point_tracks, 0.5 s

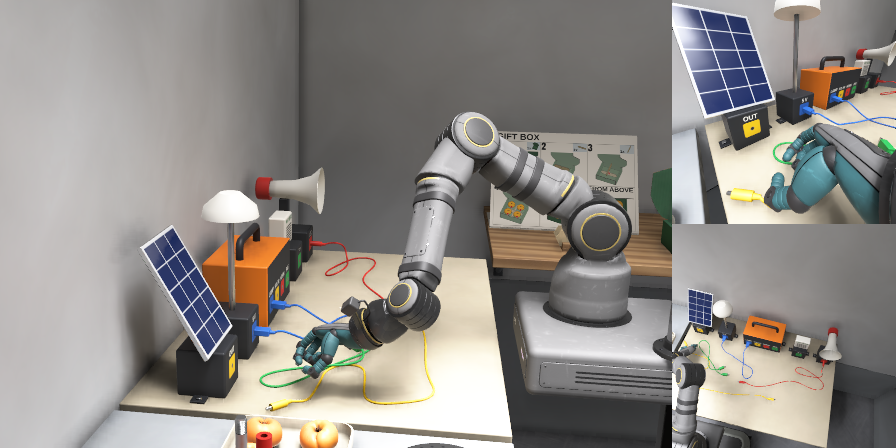R -58 231 1247, -65 75 -12, -41 -22 89, 9, tips 14 23 90, 15 54 90, 5 37 62. Base. Camera 579, 1 -97 -25
0: (347.6, 311.5, 1.261)
1: (301.6, 373.3, 1.234)
2: (294.7, 366.2, 1.260)
3: (0.014, 0.023, 0.090)
4: (0.015, 0.054, 0.090)
5: (0.005, 0.037, 0.062)
base: (0.000, 0.000, 0.000)

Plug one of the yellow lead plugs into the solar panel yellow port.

0: (336.4, 316.2, 1.277)
1: (298.1, 381.3, 1.236)
2: (287.5, 374.7, 1.259)
3: (0.014, 0.023, 0.091)
4: (0.015, 0.055, 0.091)
5: (0.005, 0.036, 0.063)
